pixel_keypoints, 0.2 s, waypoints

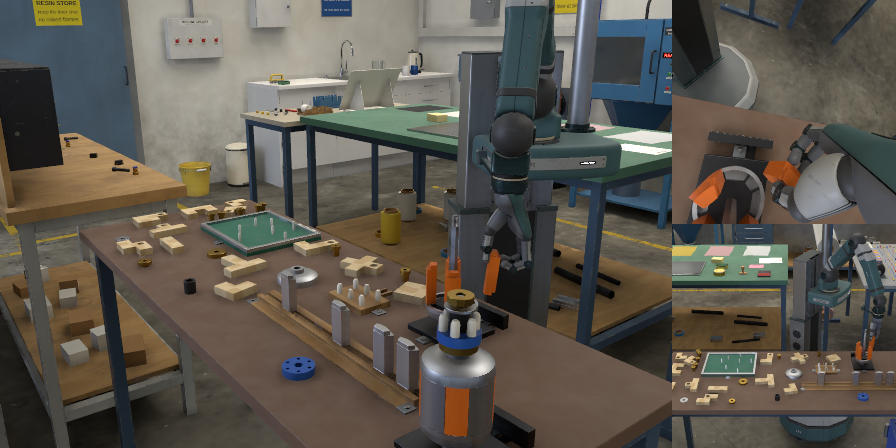R 277 64 1180, -59 78 22, 81 56 18, 12, tips 18 52 119, 24 79 99, 4 80 104. Base. Camera 569, -2 -96 -29

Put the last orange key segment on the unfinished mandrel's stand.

R683483502638553504646562502t501511494i500498500m500498500 B500500500
